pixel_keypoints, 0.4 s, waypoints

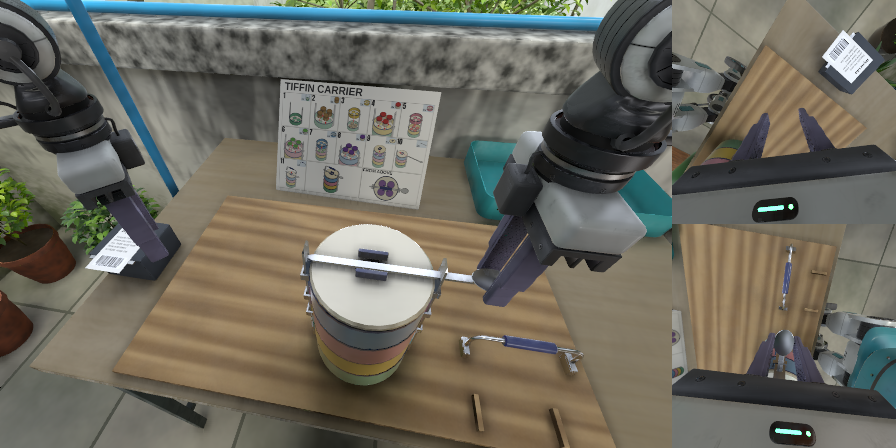R 194 70 349, 0 69 73, -17 72 -68, 33. L -279 21 428, 0 69 72, -59 -58 56, 55. Base. Camera 547, 0 -69 -72

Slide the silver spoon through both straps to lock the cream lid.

R695476503644570471647591535 L269422499 B500500500
